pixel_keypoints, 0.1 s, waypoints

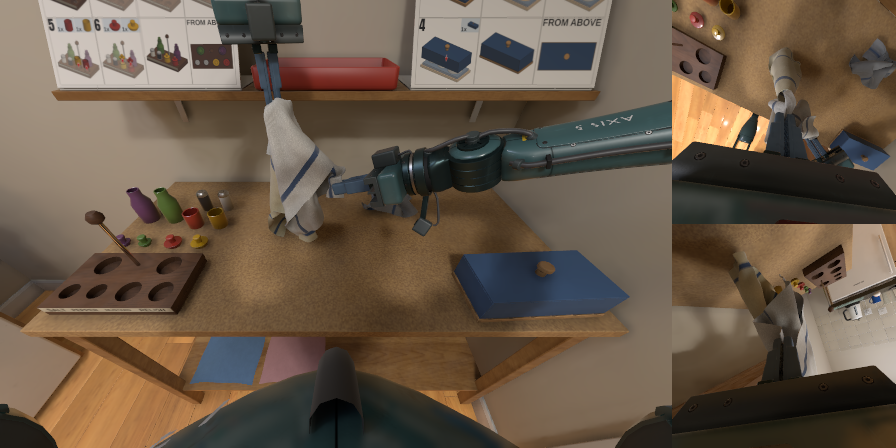R 9 -67 409, -84 6 54, -44 50 -74, 2. L -105 -210 376, 0 75 66, 96 -18 20, 3. Base. Head 0 41. Camera 511, 0 -75 -66

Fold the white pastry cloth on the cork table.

R575394453511436467508442477 L411191535435331526424332531 B500500500 E498500
